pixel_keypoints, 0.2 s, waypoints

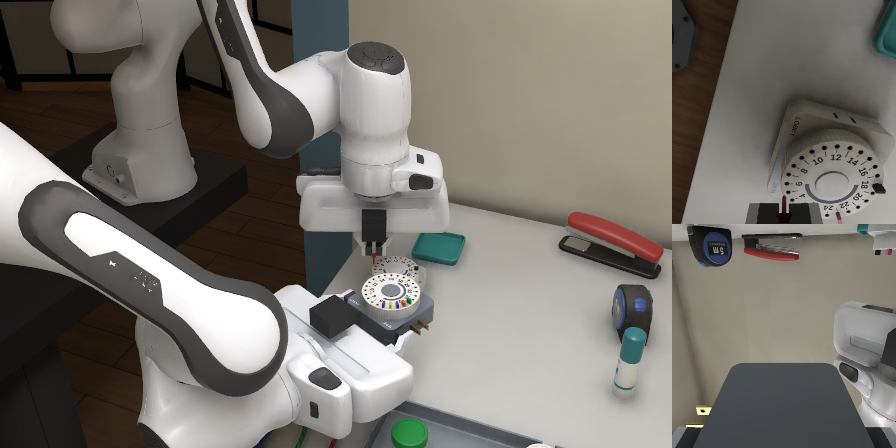R 44 108 946, 75 -39 54, -66 -41 63, 75. L 53 31 1156, 2 82 56, 100 1 -5, 5. Camera 757, -2 -82 -56

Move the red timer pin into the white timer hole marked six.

R456716500564667503512615497 L537423503545535503531534503
